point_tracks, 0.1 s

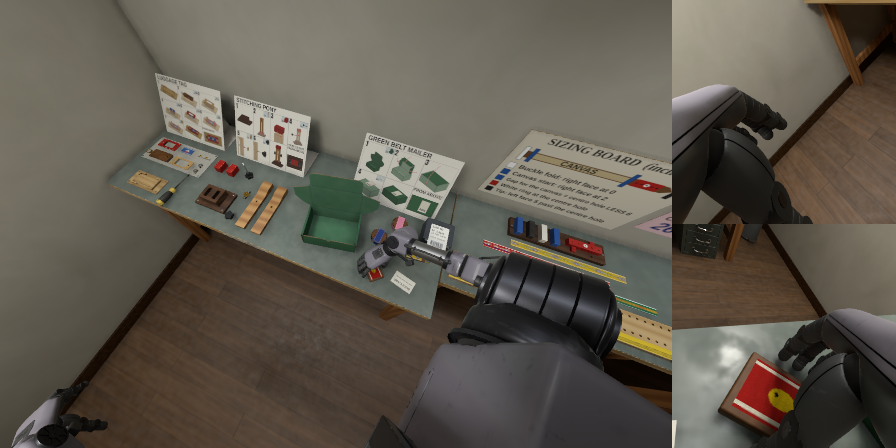R 158 194 944, 3 53 85, -95 29 -15, 82, tips 15 -2 124, 25 95 125, 5 96 126, -15 96 122, -38 93 108. L -602 447 547, 0 47 88, 79 54 -29, 96, tips 15 12 123, 26 -105 124, 5 -106 125, -16 -106 122, -40 -102 103. Base. Head -52 62. Camera 1802, 0 -47 -88
0: (376.2, 257.6, 0.842)
1: (383.6, 265.1, 0.952)
2: (361.3, 272.8, 0.936)
3: (0.015, -0.002, 0.124)
4: (0.025, 0.095, 0.125)
5: (0.005, 0.096, 0.126)
6: (-0.015, 0.096, 0.122)
7: (-0.038, 0.093, 0.108)
10: (29.7, 421.2, 0.442)
11: (100.4, 424.9, 0.531)
12: (77.8, 388.1, 0.564)
13: (0.015, 0.012, 0.123)
14: (0.026, -0.105, 0.124)
15: (0.005, -0.106, 0.125)
16: (-0.016, -0.106, 0.122)
17: (-0.040, -0.102, 0.103)
base: (0.000, 0.000, 0.000)
head: (-0.914, 1.081)

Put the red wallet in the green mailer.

0: (376.1, 258.0, 0.846)
1: (383.4, 265.4, 0.955)
2: (361.2, 273.1, 0.940)
4: (0.025, 0.096, 0.125)
7: (-0.038, 0.094, 0.107)
10: (29.8, 421.2, 0.442)
11: (100.5, 424.9, 0.531)
12: (77.8, 388.1, 0.564)
